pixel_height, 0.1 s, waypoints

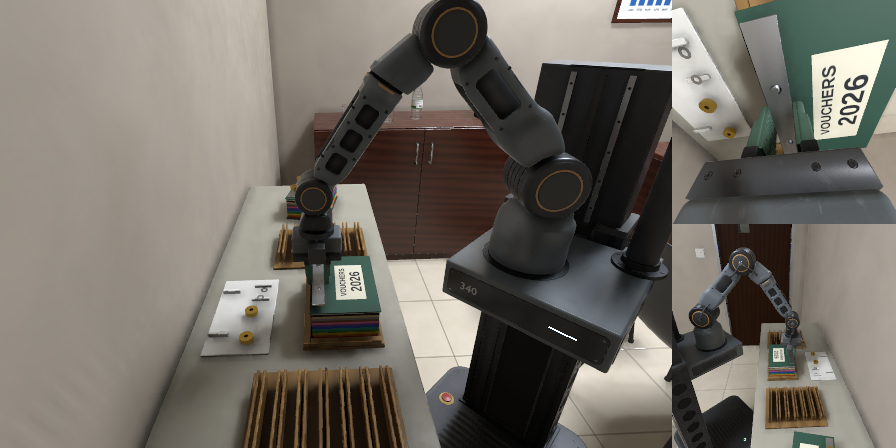R -42 470 667, 0 100 0, 100 0 4, 23. Base. Camera 569, 0 46 89, 100 1 0

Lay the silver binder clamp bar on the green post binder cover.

R317276095500500501477 B500500500
